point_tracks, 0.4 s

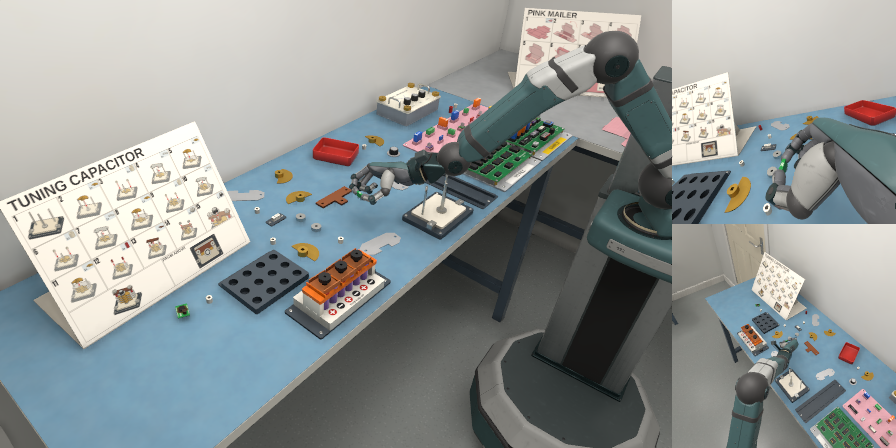R 49 -61 1232, -69 72 -7, -59 -50 63, 6, tips 18 31 107, 19 61 109, 6 43 68. Base. Camera 797, 3 -80 -60
0: (391.2, 160.3, 1.240)
1: (359.6, 199.7, 1.223)
2: (352.7, 194.4, 1.240)
3: (0.018, 0.031, 0.107)
4: (0.019, 0.061, 0.109)
5: (0.006, 0.043, 0.068)
base: (0.000, 0.000, 0.000)

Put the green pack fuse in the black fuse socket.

0: (406.2, 179.8, 1.179)
1: (377.0, 223.6, 1.156)
2: (369.5, 218.9, 1.169)
3: (0.018, 0.033, 0.106)
4: (0.019, 0.057, 0.107)
5: (0.006, 0.043, 0.069)
